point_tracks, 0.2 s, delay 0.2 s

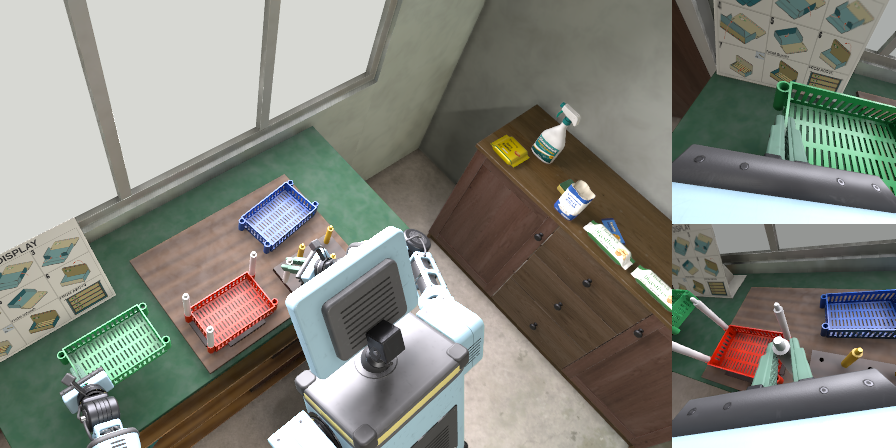R -141 119 1698, -81 -6 58, 44 -72 53, 18. L -683 387 1514, -61 -30 73, 76 -48 44, 2. Base. Camera 2545, 16 -51 -84
0: (319.5, 267.7, 1.628)
1: (284.1, 268.1, 1.688)
2: (290.3, 258.5, 1.708)
10: (89.1, 393.9, 1.426)
11: (79.4, 367.8, 1.519)
12: (71.4, 372.8, 1.509)
base: (0.000, 0.000, 0.000)

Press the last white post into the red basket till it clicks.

0: (309.5, 284.3, 1.627)
1: (275.2, 283.4, 1.689)
2: (278.2, 278.0, 1.700)
10: (89.0, 394.0, 1.426)
11: (79.0, 368.0, 1.518)
12: (71.8, 372.6, 1.509)
